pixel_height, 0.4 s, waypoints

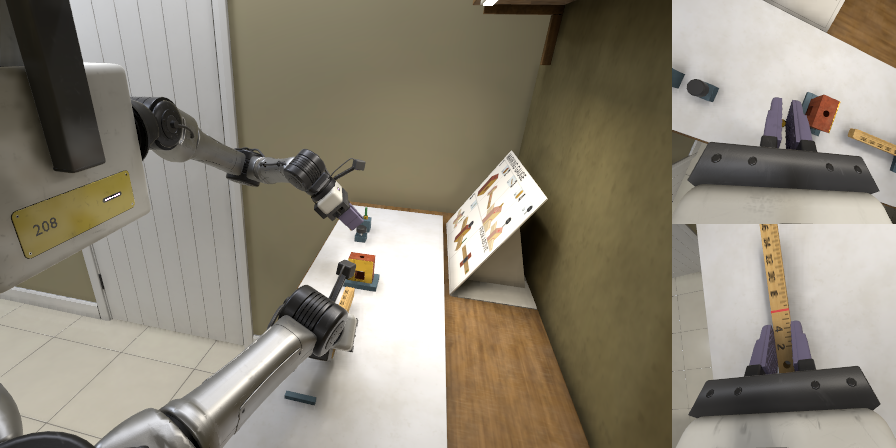R 7 463 535, 16 72 67, 97 0 -24, 19. L 55 380 846, 70 72 0, 1 0 -100, 9. Base. Camera 526, 1 42 91, 100 -3 0

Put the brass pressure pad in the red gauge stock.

R351292061500500499481 L354218150500500500499 B500500500
